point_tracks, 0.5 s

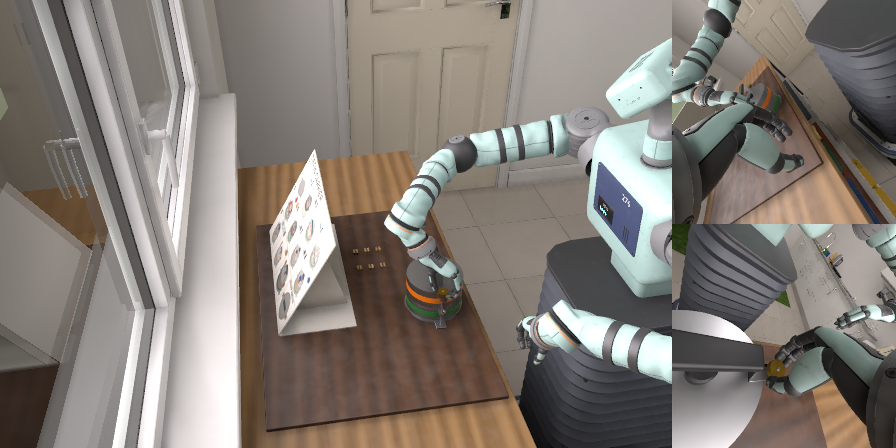R 249 156 1471, 5 80 60, 83 30 -47, 22, tips 13 22 104, 20 58 105, 5 57 105. L 393 257 1268, 4 79 61, 23 59 -78, 30, tips 13 -18 105, 20 -60 105, 5 -61 105. Base. Camera 1954, -4 -79 -61
0: (444.9, 250.0, 1.399)
1: (433.7, 286.7, 1.481)
2: (450.2, 293.0, 1.462)
3: (0.013, 0.022, 0.104)
4: (0.020, 0.058, 0.105)
5: (0.005, 0.057, 0.105)
10: (540.0, 308.3, 1.195)
11: (536.5, 360.1, 1.249)
12: (524.9, 341.7, 1.287)
13: (0.013, -0.018, 0.105)
14: (0.020, -0.060, 0.105)
15: (0.005, -0.061, 0.105)
base: (0.000, 0.000, 0.000)

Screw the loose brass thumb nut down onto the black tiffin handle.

0: (445.1, 250.6, 1.399)
1: (439.7, 286.5, 1.482)
2: (444.2, 293.3, 1.463)
3: (0.013, 0.032, 0.102)
4: (0.019, 0.054, 0.104)
5: (0.005, 0.053, 0.104)
10: (540.2, 308.1, 1.195)
11: (536.7, 359.9, 1.249)
12: (525.1, 341.5, 1.287)
